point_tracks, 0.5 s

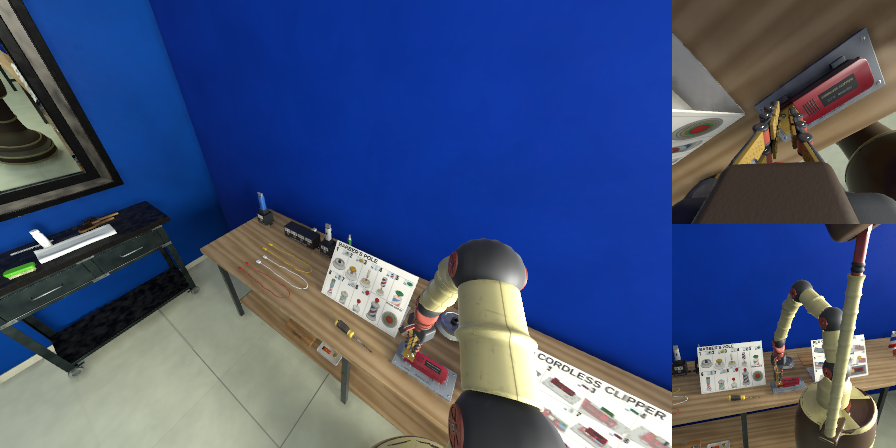R 310 495 920, 0 81 58, 38 54 -75, 13. Base. Camera 1013, 0 -81 -59
0: (418.2, 329.4, 0.851)
1: (409.3, 341.7, 0.933)
2: (414.5, 349.6, 0.908)
base: (0.000, 0.000, 0.000)

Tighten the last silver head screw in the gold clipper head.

0: (416.3, 328.4, 0.853)
1: (406.0, 344.3, 0.924)
2: (414.3, 344.4, 0.923)
